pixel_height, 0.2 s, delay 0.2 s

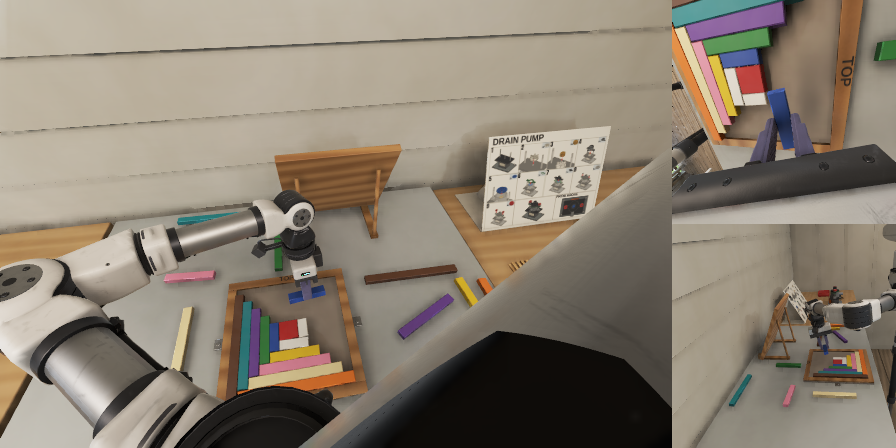R -72 578 326, 5 98 -21, -28 22 93, 21. Base. Camera 658, 0 73 68, 100 0 0

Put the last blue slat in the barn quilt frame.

R287299072498513498491 B500500500
